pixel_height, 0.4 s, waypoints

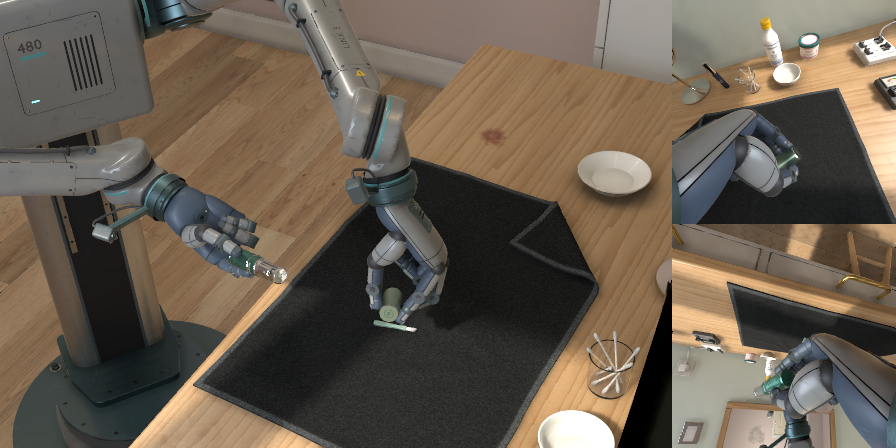R -158 823 953, 59 -32 -75, 54 84 7, 16, tips 15 33 122, 24 64 123, 6 64 123, -8 29 64, -17 31 57. L 23 855 892, -41 89 -21, -90 -36 24, 17, tips 15 -31 122, 24 -63 123, 6 -63 122, -8 -29 65, -17 -31 56. Camera 961, -3 63 78, 100 5 0

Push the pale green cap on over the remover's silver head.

R241257138500500500485t501510497i499496499m500494498r499500500l500500501 L360297141490464536485t503478492i498511497m500510496r500500499l501500501
